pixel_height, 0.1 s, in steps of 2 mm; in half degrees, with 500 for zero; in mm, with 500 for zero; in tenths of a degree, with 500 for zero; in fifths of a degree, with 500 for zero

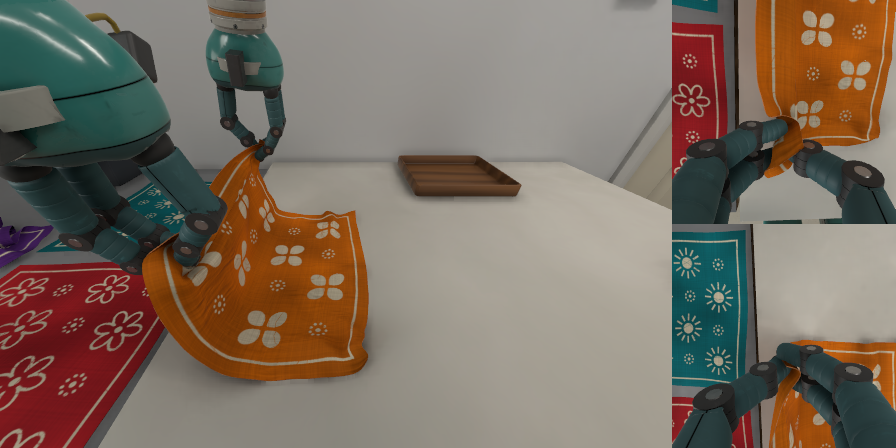R -123 110 381, -11 97 24, 99 11 3, 0, tips 0 -3 146, 12 2 146, -12 4 148. L -123 125 144, 7 98 18, 100 -7 -1, 0, tips 0 4 143, 12 -5 145, -12 -4 145. Base. Head 0 34. Camera 1040, 0 56 83, 100 0 0

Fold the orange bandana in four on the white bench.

R258147464500500501500t500517491i500488494m500485493 L181256456500500501500t500491495i500508496m500507497 B500500500 E500500
